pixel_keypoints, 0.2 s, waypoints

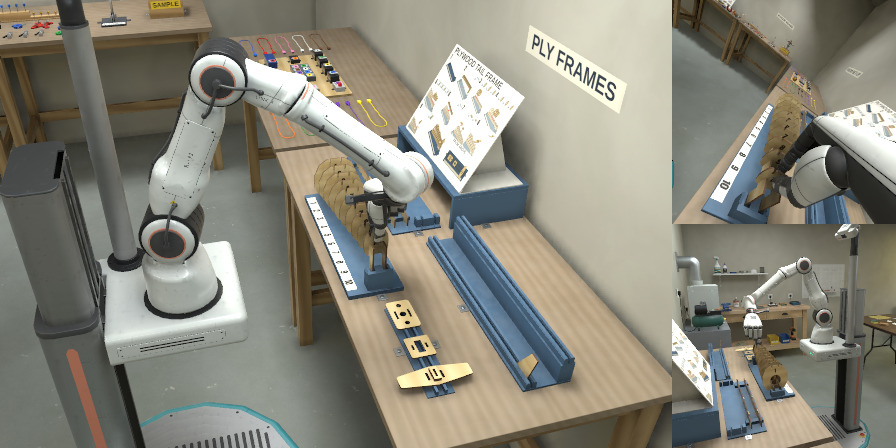R 97 21 1569, 0 76 65, -17 -64 75, 0, tips 22 54 176, 24 76 179, 9 64 89, -14 61 80, -31 59 72. Base. Camera 1051, 0 -83 -56

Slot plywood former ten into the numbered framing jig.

R542452500t500498500i500502500m500500500r500500500l501500500 B500500500
